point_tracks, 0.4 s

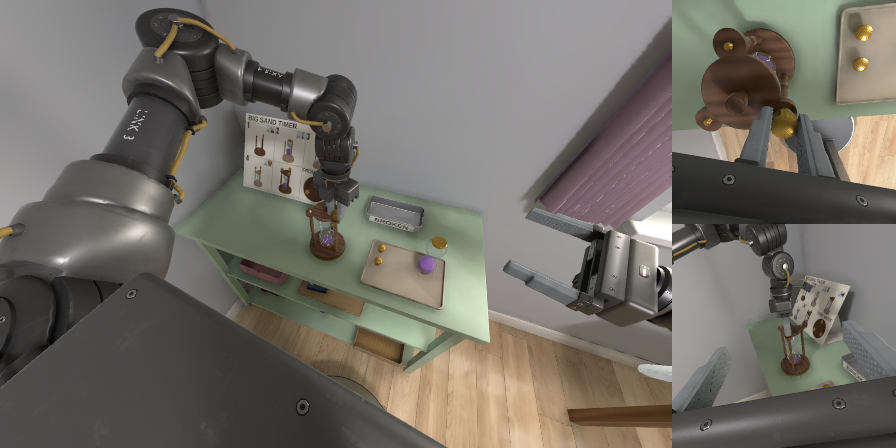R 285 25 334, -76 -44 48, 64 -63 44, 110. L -1 -31 621, 0 66 75, 78 47 -42, 24. Camera 1451, 0 -66 -75
0: (640.3, 285.9, 0.276)
1: (513.9, 271.1, 0.305)
2: (537.3, 213.1, 0.362)
10: (334.7, 176.6, 0.530)
11: (340.9, 215.5, 0.612)
12: (328.7, 208.3, 0.630)

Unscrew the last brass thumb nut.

0: (640.6, 286.1, 0.276)
1: (513.9, 271.3, 0.305)
2: (537.3, 213.1, 0.362)
10: (334.8, 176.6, 0.531)
11: (338.3, 211.2, 0.623)
12: (331.3, 212.5, 0.619)
